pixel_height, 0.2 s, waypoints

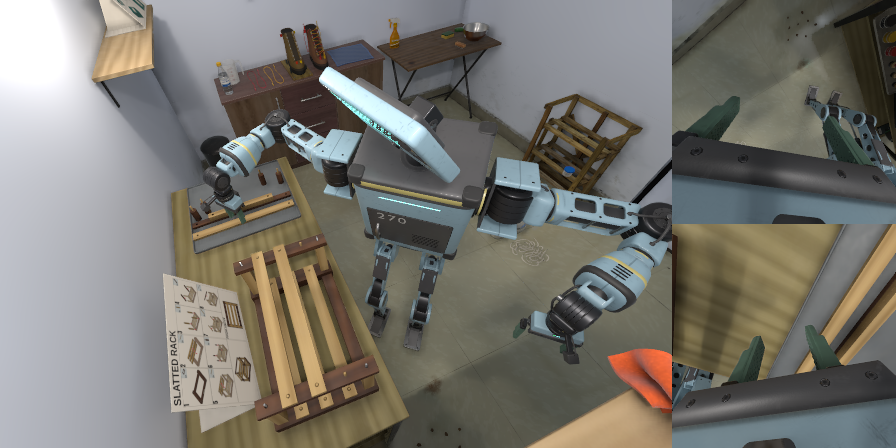R -484 908 810, 0 100 0, -85 1 53, 55. L 494 948 302, 0 100 0, -92 0 38, 110. Base. Camera 1084, -7 77 63, 100 9 0

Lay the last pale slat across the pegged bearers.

R236212144500528500500 L538340135 B500500500
